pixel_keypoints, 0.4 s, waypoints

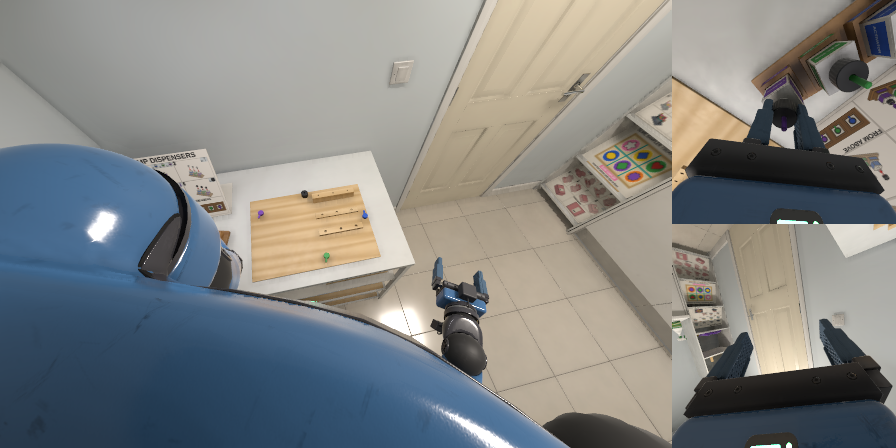R 331 125 608, 35 -60 72, -93 -32 18, 94. L -525 20 879, 0 48 88, -69 -63 35, 32. Base. Camera 908, 0 -48 -88

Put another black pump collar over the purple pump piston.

R622625500 L348483501368500502364514500 B500500500
